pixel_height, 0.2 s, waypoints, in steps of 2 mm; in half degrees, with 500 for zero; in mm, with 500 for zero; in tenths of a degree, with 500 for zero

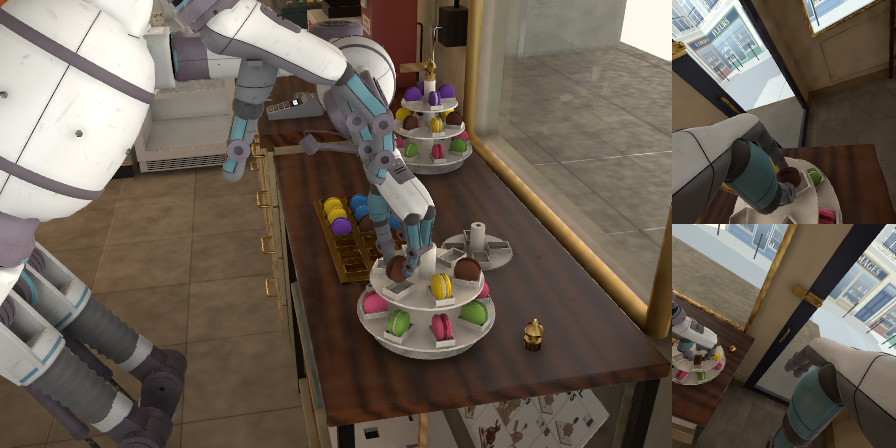R -42 261 618, -1 100 0, 100 1 3, 119, tips 21 -14 152, 30 130 154, 6 130 155. L 81 544 885, 0 100 0, -66 0 75, 9, tips 21 -37 153, 24 -77 155, 9 -55 81. Base. Camera 1563, -2 47 88, 100 4 0

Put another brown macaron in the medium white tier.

R303162651t500500500i500500500m500500500 L400266504500495500491t501493499i501507499m500501500 B500500500
